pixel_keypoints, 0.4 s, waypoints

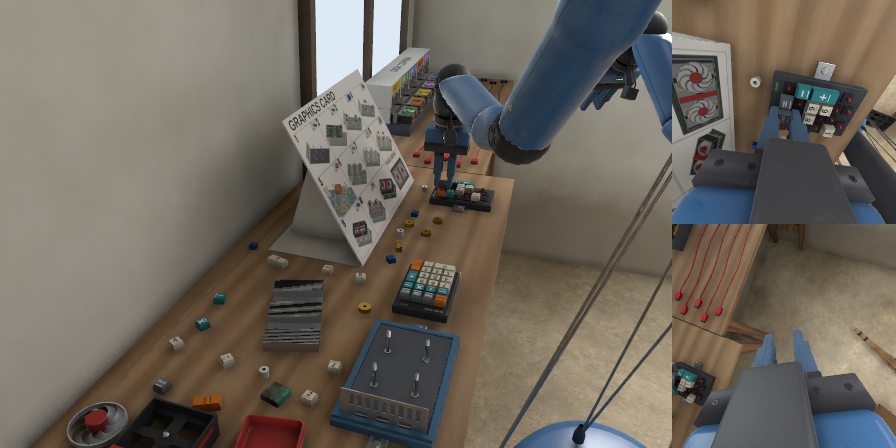R 599 -285 1339, -10 47 88, 98 -9 16, 28. L 245 -100 1295, 0 88 47, 94 16 -29, 17. Base. Camera 564, 0 -88 -47

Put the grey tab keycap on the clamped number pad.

R779264500 L611360501617438499595433503 B500500500
